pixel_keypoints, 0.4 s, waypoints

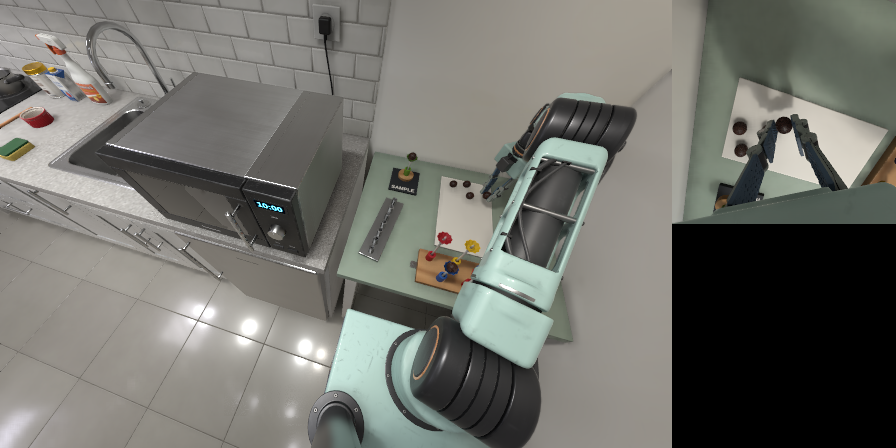R 540 -110 834, 0 53 85, 29 81 -51, 26. Camera 723, 0 -53 -85

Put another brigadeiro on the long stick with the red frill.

R666423344639458363647471366
